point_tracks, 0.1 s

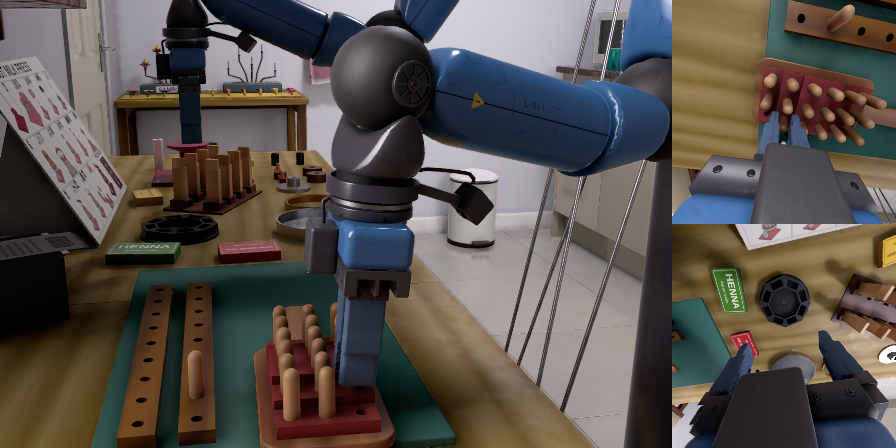R -220 -142 1109, 0 97 26, -18 -26 95, 94. L 15 111 582, -8 97 25, -16 -26 95, 16. Base. Camera 316, 0 -97 -26
0: (186.6, 48.8, 1.078)
1: (190.6, 135.0, 1.055)
2: (191.0, 125.0, 1.163)
10: (368.3, 216.3, 0.552)
11: (350.1, 352.0, 0.599)
12: (358.3, 371.8, 0.564)
base: (0.000, 0.000, 0.000)

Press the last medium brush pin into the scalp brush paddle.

10: (368.8, 215.0, 0.552)
11: (350.2, 350.7, 0.599)
12: (358.4, 370.5, 0.565)
